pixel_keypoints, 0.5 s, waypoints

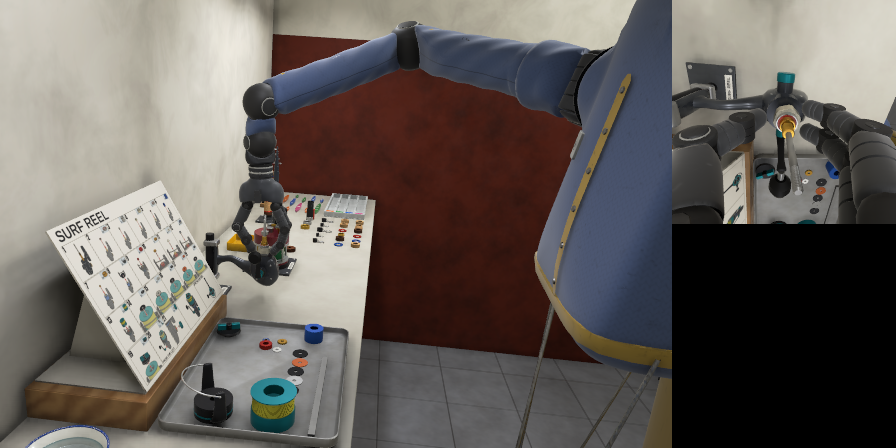R -187 54 1351, -1 96 27, 100 3 -6, 40, tips 0 -32 177, 15 30 178, -15 31 178. Base. Camera 578, 7 -96 -27

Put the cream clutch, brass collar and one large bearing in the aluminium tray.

R425462500417530499435531500t500507500i500493500m500493500 B500500500
